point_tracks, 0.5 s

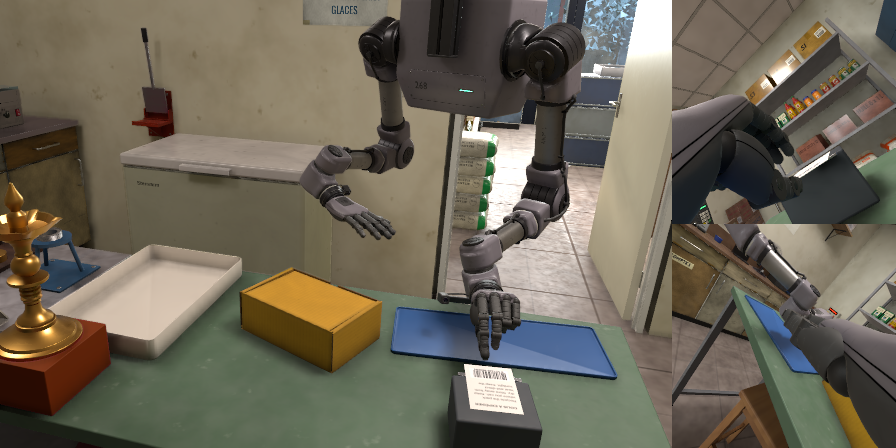R 70 55 1382, 23 97 4, 61 -11 -78, 30, tips 55 104 74, 30 143 97, 5 154 102, -20 144 97, -44 122 85. L 255 206 932, -13 77 -63, 5 64 77, 24, tips 15 -28 125, 22 -66 125, 5 -66 126, -11 -40 66, -27 -37 59. Base. Camera 607, 3 -94 -35
0: (351.9, 198.4, 1.377)
1: (356.5, 245.9, 1.402)
2: (369.4, 244.3, 1.363)
3: (0.055, 0.104, 0.074)
4: (0.030, 0.143, 0.097)
5: (0.005, 0.154, 0.102)
6: (-0.020, 0.144, 0.097)
7: (-0.044, 0.122, 0.085)
10: (483.3, 285.5, 1.007)
11: (483.8, 351.0, 0.948)
12: (488.1, 338.8, 0.915)
13: (0.015, -0.028, 0.125)
14: (0.022, -0.066, 0.125)
15: (0.005, -0.066, 0.126)
16: (-0.011, -0.040, 0.066)
17: (-0.027, -0.037, 0.059)
base: (0.000, 0.000, 0.000)

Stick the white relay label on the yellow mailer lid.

0: (351.9, 198.4, 1.377)
1: (356.5, 245.9, 1.401)
2: (369.5, 244.4, 1.363)
4: (0.030, 0.144, 0.097)
5: (0.005, 0.154, 0.101)
10: (484.3, 302.3, 0.981)
11: (485.0, 370.9, 0.922)
12: (489.5, 359.1, 0.888)
15: (0.005, -0.065, 0.125)
16: (-0.011, -0.040, 0.065)
